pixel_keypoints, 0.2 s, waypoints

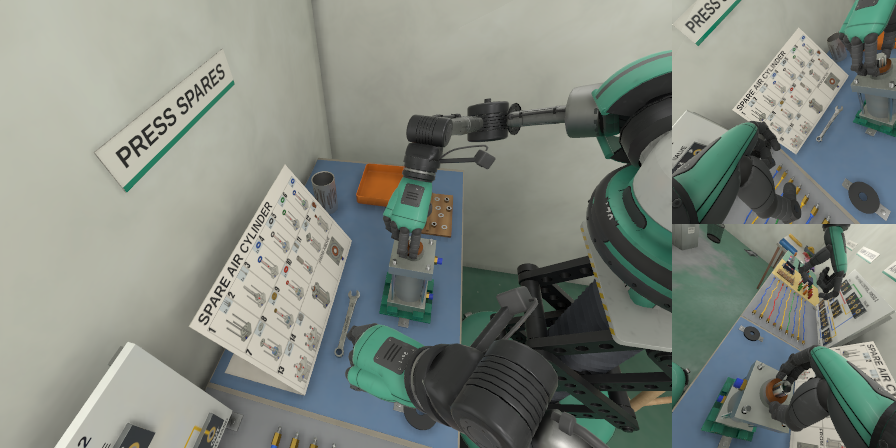R 154 42 645, 10 67 73, -42 69 -58, 28, tips 15 24 124, 24 68 125, 6 65 125, -10 43 56, -22 42 51. L 70 202 436, 9 67 74, 77 43 -48, 32, tips 16 -15 108, 16 -79 108, 6 -43 74, -10 -40 66, -21 -39 59. Base. Camera 729, -10 -67 -74

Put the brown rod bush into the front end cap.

R580464500577520493572538505t500505499i499497500m500498499r500500500l501500500 L553666499t500500500i500500500m500500500r500500500l500500499 B500500500
